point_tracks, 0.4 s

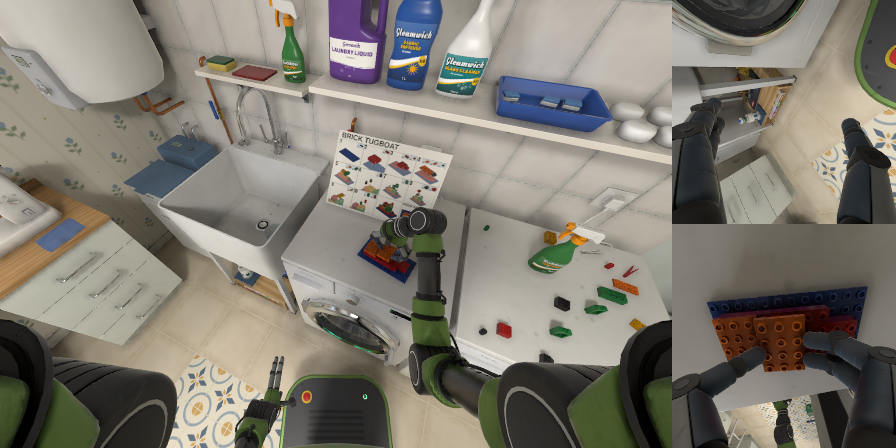R 179 99 814, -1 61 79, 81 47 -35, 36, tips 0 -26 129, 12 26 131, -12 26 130. L -220 598 908, 0 -13 99, 0 99 13, 126, tips 0 75 145, 12 -74 147, -12 -74 147. Base. Head 0 52. Camera 1595, 0 -62 -78
0: (393.6, 231.2, 0.719)
1: (379.4, 247.3, 0.823)
2: (393.6, 255.5, 0.804)
3: (0.000, -0.026, 0.129)
4: (0.012, 0.026, 0.131)
5: (-0.012, 0.026, 0.130)
10: (270.0, 404.7, 0.789)
11: (279.0, 393.6, 0.918)
12: (277.9, 359.7, 0.899)
13: (0.000, 0.075, 0.145)
14: (0.012, -0.074, 0.147)
15: (-0.012, -0.074, 0.147)
base: (0.000, 0.000, 0.000)
head: (0.001, 0.899)

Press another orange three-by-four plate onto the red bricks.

0: (392.2, 233.0, 0.727)
1: (380.1, 249.8, 0.829)
2: (390.4, 255.8, 0.815)
3: (0.000, -0.024, 0.128)
4: (0.012, 0.024, 0.130)
5: (-0.012, 0.023, 0.130)
